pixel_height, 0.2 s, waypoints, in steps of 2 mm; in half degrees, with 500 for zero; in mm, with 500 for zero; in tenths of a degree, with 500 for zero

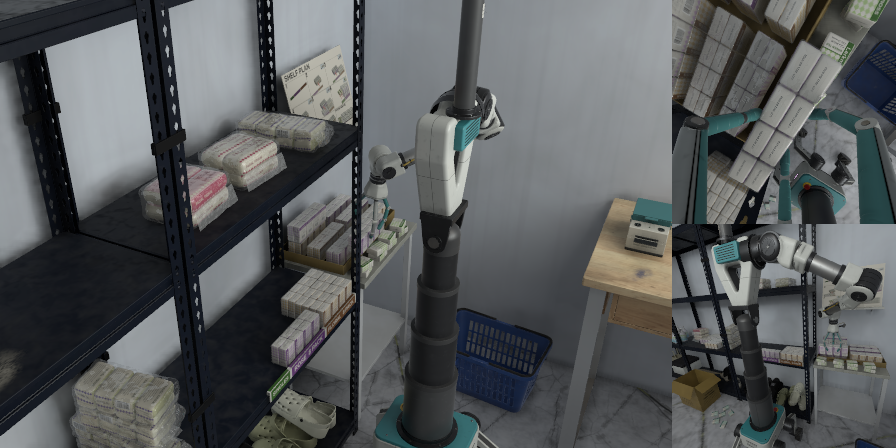R 118 1306 2291, -12 99 7, 89 13 -44, 68, tips 0 -40 200, 34 22 200, -34 22 200. Base. Camera 2117, 0 49 87, 100 0 0

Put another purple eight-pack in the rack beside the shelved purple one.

R389235406500500501486t500526495i485481495m517479495 B500500500
